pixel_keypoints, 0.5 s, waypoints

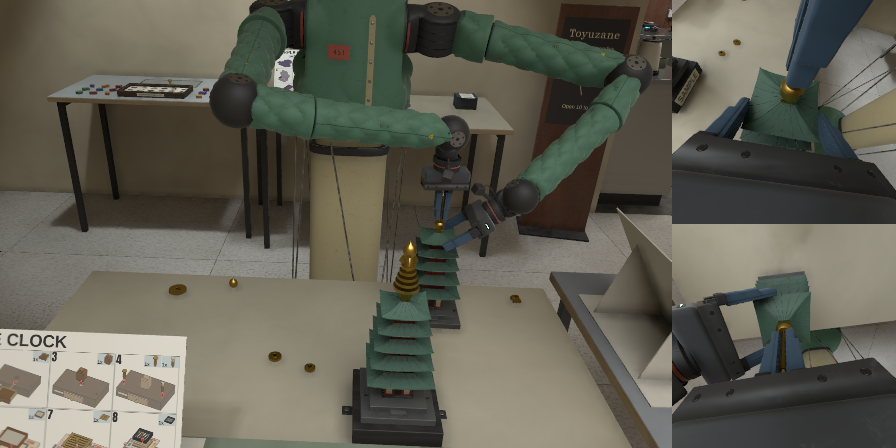R 264 -25 1407, -3 90 44, -100 0 -7, 7. L 283 33 1434, -83 48 29, 5 -44 90, 92. Base. Camera 889, 3 -90 -44

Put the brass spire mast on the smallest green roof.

R609417500611487493596481508 L650484500605504498611532503 B500500500
